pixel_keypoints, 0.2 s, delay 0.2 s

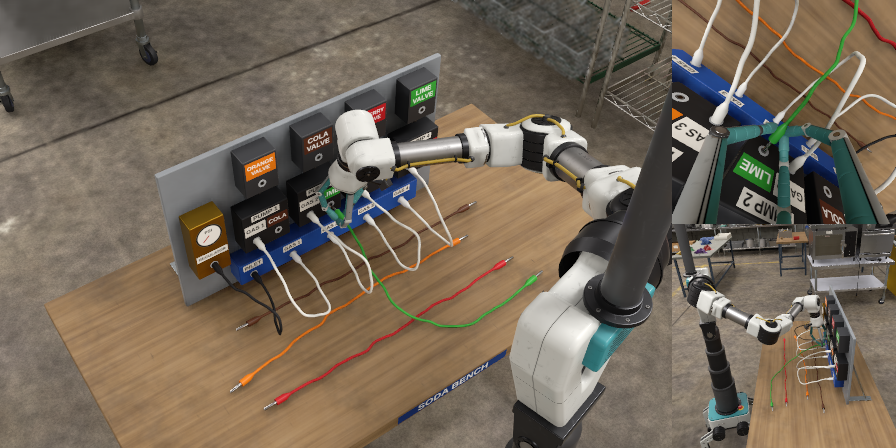R 7 -13 1840, -12 57 82, -74 49 -45, 7, tips 0 -17 199, 4 4 197, -6 3 197. Base. Camera 1492, -1 -69 -73

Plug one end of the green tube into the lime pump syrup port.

R510440496507480498496491497t500525491i490486493m508488494 B500500500
